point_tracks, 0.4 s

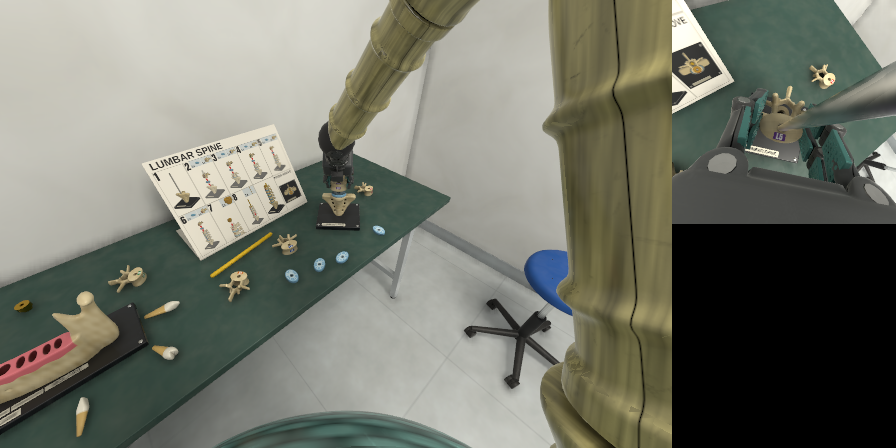R 9 -143 809, 3 23 97, 100 4 -4, 52. Base. Head -6 40. Camera 572, 0 -76 -65
0: (336.9, 160.6, 0.692)
1: (326.7, 177.9, 0.810)
2: (349.0, 178.5, 0.808)
base: (0.000, 0.000, 0.000)
head: (-0.100, 0.701)

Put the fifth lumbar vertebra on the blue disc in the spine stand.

0: (336.7, 165.6, 0.701)
1: (328.0, 182.1, 0.819)
2: (347.0, 182.6, 0.816)
